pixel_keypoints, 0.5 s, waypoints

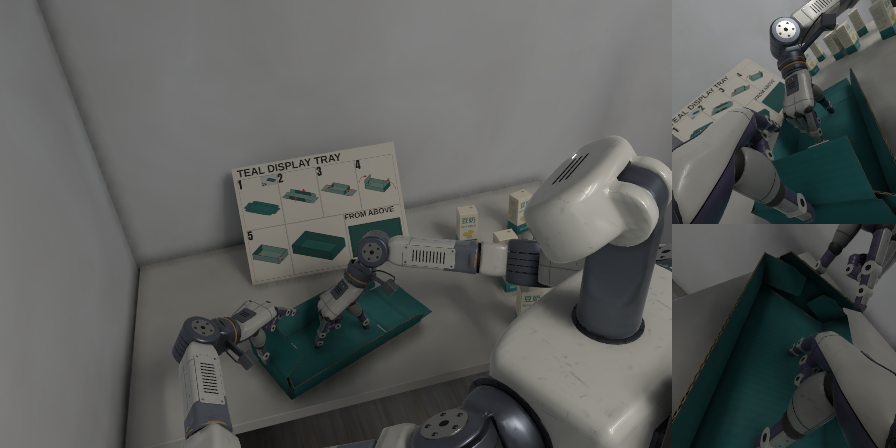R 12 251 1369, 9 82 57, -91 30 -29, 75, tips 15 -16 121, 15 104 124, 6 44 74, -10 40 66, -21 39 60. L -119 233 1273, 36 52 78, -49 81 -31, 69, tips 17 9 124, 15 -106 124, 6 -44 74, -10 -40 66, -21 -39 59. Base. Camera 987, -11 -82 -56

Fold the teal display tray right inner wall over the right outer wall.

R501616510523665508491685511t499508502i504487504m500500500r500499500l500500500 L415630503430694502454635504t500502499i500500500m500500500r500500500l500500500
